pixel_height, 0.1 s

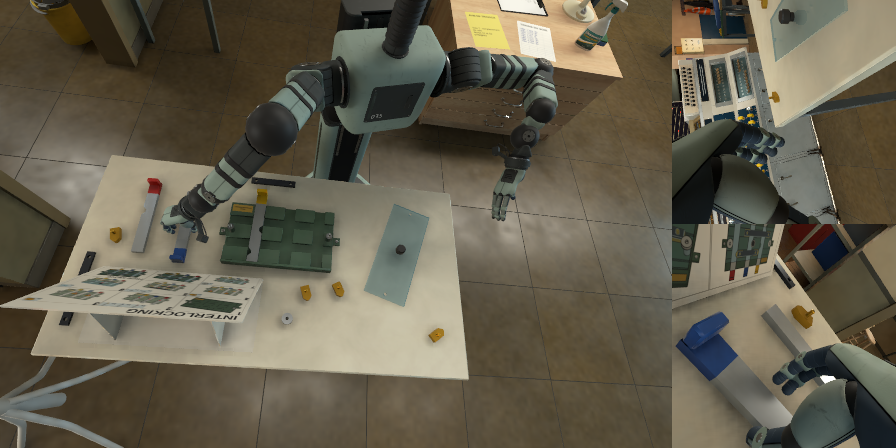R -316 896 360, 1 100 0, -100 1 2, 42, tips 12 12 104, 20 67 106, 5 66 105, -9 34 56. L 609 795 443, 44 77 -46, 72 0 69, 81, tips 13 10 103, 18 -89 104, 3 -89 105, -11 -90 102. Base. Camera 923, 12 91 41, 99 -13 0

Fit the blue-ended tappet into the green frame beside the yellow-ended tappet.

R183228016501500500501t500500500i500500500m500500500r500500500 L503205128t500500500 B500500500
